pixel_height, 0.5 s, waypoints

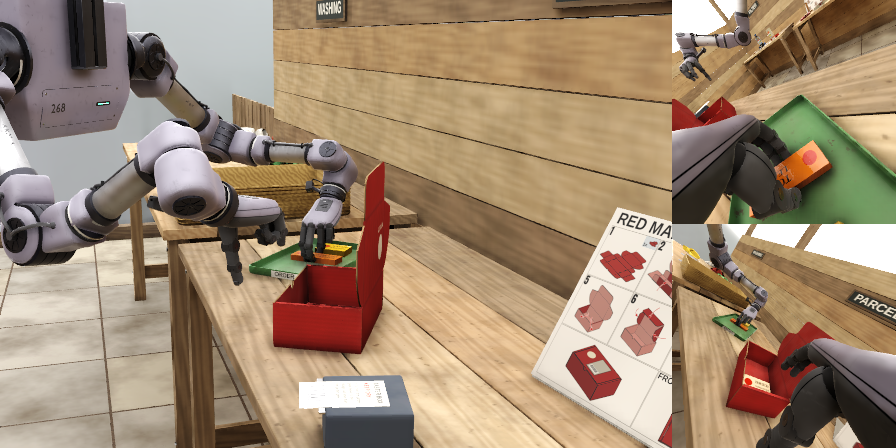R -121 329 1181, 20 93 32, 49 -38 78, 90, tips 15 -5 124, 25 99 126, 5 99 126, -11 40 66, -27 38 60. L -49 501 1819, -1 100 -3, 44 4 90, 35, tips 15 -21 124, 23 -70 125, 5 -71 125, -11 -40 61, -27 -37 56. Base. Camera 523, 0 23 97, 100 -1 0

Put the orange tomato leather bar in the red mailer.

R256255194500500500499t500500501i500500500m500501500r500500500l500500500 L315228095500500500485t501489498i500506499m500506498r500499496l500499496 B500500500
